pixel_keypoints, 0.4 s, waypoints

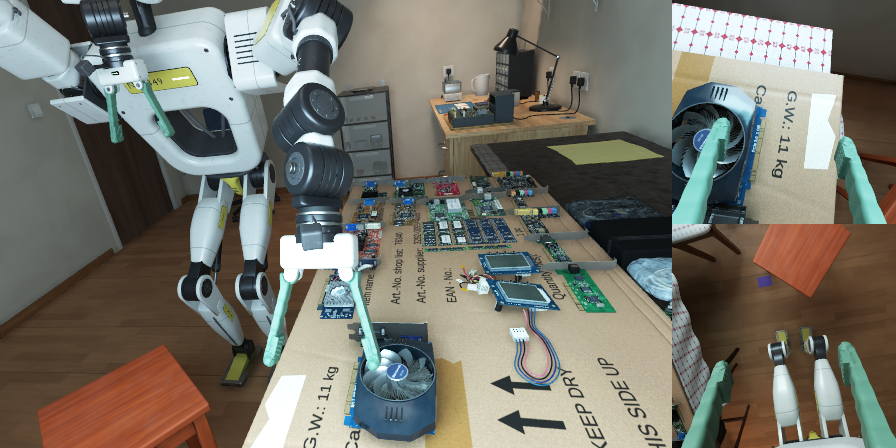R -462 -213 937, 13 91 40, -98 6 19, 124. L -19 176 519, 2 100 -8, -98 4 22, 124. Camera 1182, -13 -91 -40

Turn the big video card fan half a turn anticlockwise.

R290287500 L481503492431637493537640492
